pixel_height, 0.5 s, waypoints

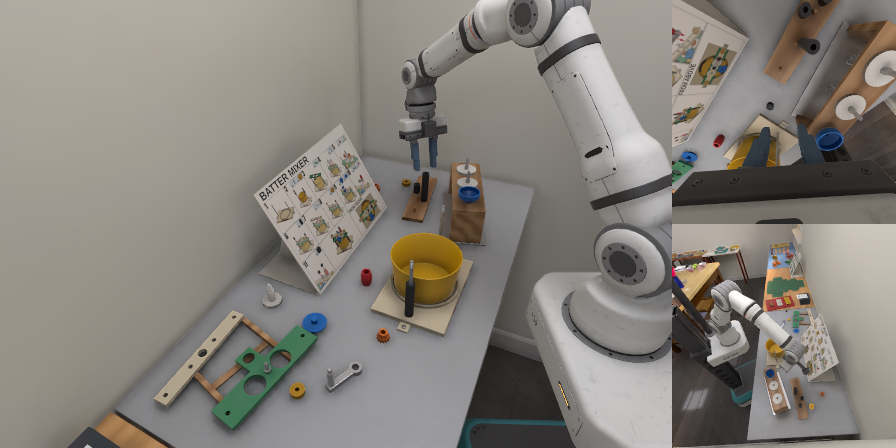R 194 548 972, 7 97 -25, 96 0 29, 35. Base. Camera 741, -4 60 80, 100 7 0

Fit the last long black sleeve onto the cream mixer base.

R426162139501492500500 B499500500
